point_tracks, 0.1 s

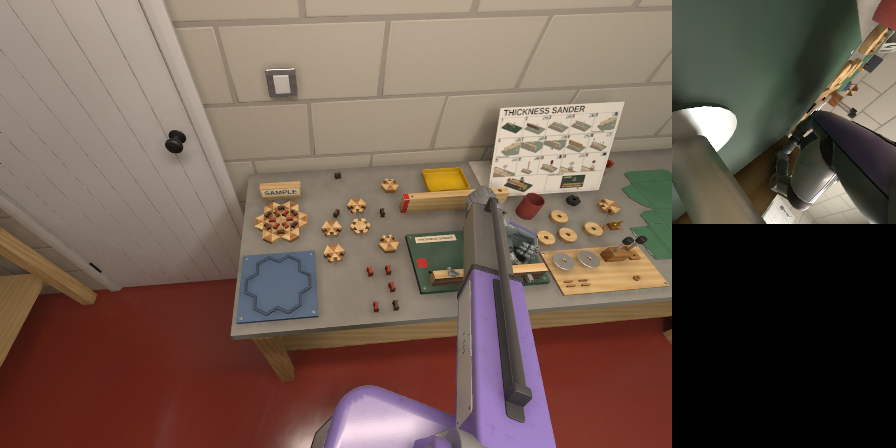R 544 125 895, 9 90 -42, 92 9 39, 0, tips 18 34 104, 19 60 104, 7 32 71, -8 29 64, -17 31 57. Base. Camera 832, 0 -60 -80
0: (510.4, 228.6, 0.945)
1: (521.5, 266.4, 0.891)
2: (526.2, 266.6, 0.899)
3: (0.018, 0.034, 0.104)
4: (0.019, 0.060, 0.104)
5: (0.007, 0.032, 0.071)
6: (-0.008, 0.029, 0.064)
7: (-0.017, 0.031, 0.057)
base: (0.000, 0.000, 0.000)

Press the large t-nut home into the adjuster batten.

0: (510.1, 228.0, 0.946)
1: (521.2, 265.7, 0.892)
2: (525.9, 266.0, 0.900)
3: (0.018, 0.038, 0.102)
4: (0.019, 0.055, 0.102)
5: (0.007, 0.032, 0.070)
6: (-0.009, 0.029, 0.063)
7: (-0.016, 0.031, 0.058)
